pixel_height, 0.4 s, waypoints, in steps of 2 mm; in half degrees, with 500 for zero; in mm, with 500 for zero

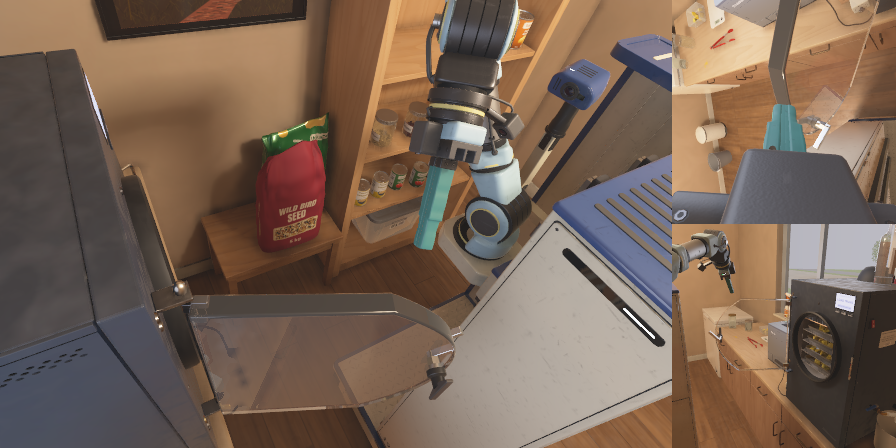R 154 368 300, -10 79 -61, -19 58 79, 0. Camera 1823, 9 76 64, 99 -12 0

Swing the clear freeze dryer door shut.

R417276724538453535501
